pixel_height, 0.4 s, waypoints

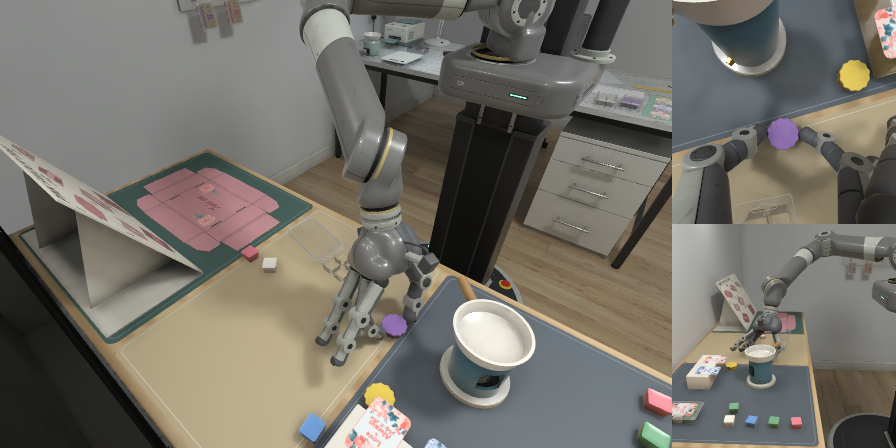R 96 507 370, 16 94 -31, -85 -3 -53, 43, tips 0 -35 176, 30 125 156, 0 31 178, -30 119 162. Base. Camera 535, 0 63 78, 100 0 0

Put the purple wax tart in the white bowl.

R393318029500500500481t500506499i500495504m500491498r500502498 B500500500
